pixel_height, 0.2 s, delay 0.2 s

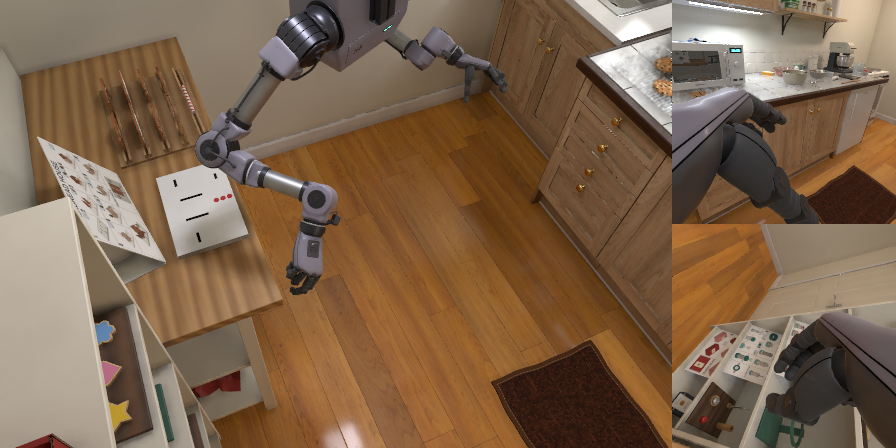R -112 1218 699, -56 80 -19, 32 0 -95, 24, tips 15 27 124, 22 66 126, 5 66 125, -11 40 66, -27 38 60. L 454 1182 1348, 27 72 -64, -96 25 -12, 96, tips 15 12 123, 26 -105 124, 5 -106 125, -16 -106 122, -40 -102 103. Base. Camera 1425, -1 81 58, 100 1 0

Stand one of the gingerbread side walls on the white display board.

R294281208500500500501t500500500i500500500m500500501r500500500l500500501 L484093244 B479494420
